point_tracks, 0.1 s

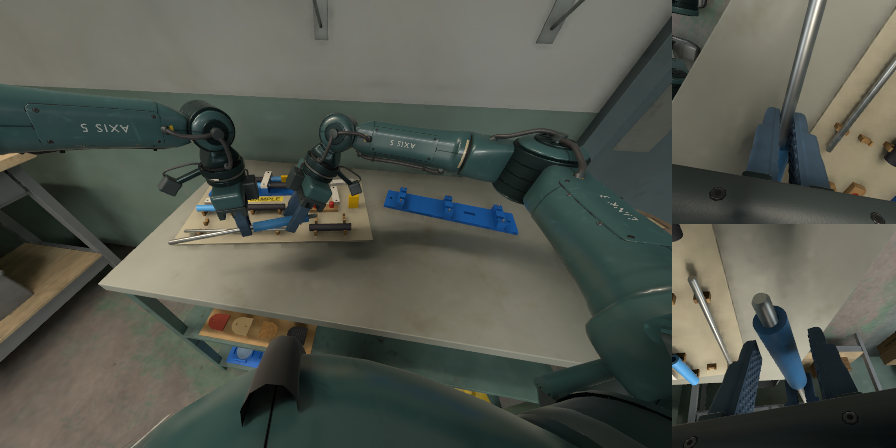R -99 -10 492, -51 72 47, 27 65 -71, 40. L -190 8 473, 0 73 68, -28 -66 70, 9. Base. Head -12 44. Camera 1272, 0 -72 -69
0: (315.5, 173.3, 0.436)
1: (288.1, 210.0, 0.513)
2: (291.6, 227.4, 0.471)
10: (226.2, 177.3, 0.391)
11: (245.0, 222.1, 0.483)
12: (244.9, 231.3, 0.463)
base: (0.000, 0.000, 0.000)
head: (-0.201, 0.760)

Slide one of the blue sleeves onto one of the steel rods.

0: (321.1, 165.6, 0.429)
1: (292.6, 204.2, 0.506)
2: (296.2, 220.4, 0.466)
10: (226.0, 176.9, 0.390)
11: (244.9, 223.2, 0.480)
12: (244.8, 229.6, 0.465)
